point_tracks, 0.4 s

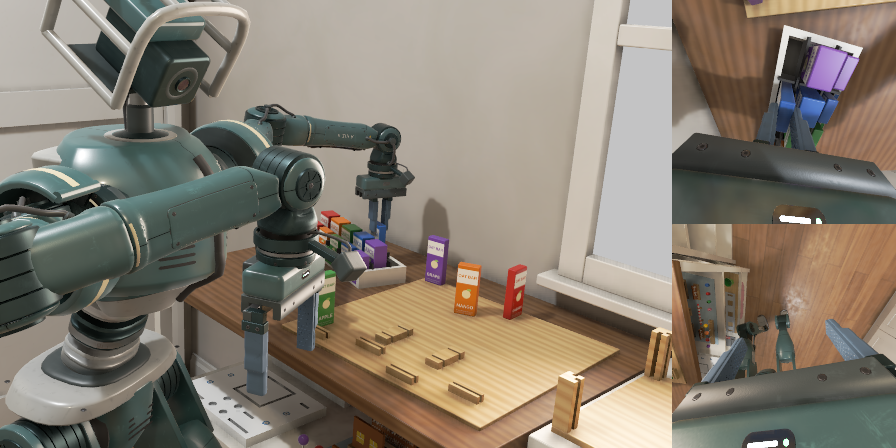R -59 152 881, -4 96 29, -39 25 -88, 110. L 101 4 1851, -4 96 29, -90 9 -42, 19. Base. Camera 647, 4 -96 -29
0: (284.7, 257.5, 0.846)
1: (306.6, 336.7, 0.938)
2: (253.8, 383.8, 0.823)
10: (380.9, 174.8, 1.817)
11: (370.5, 225.2, 1.843)
12: (385.0, 223.8, 1.859)
base: (0.000, 0.000, 0.000)

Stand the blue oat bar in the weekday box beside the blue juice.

0: (284.6, 257.6, 0.846)
1: (306.6, 336.8, 0.938)
2: (253.7, 383.9, 0.823)
10: (380.9, 174.8, 1.817)
11: (368.5, 225.4, 1.841)
12: (387.0, 223.6, 1.862)
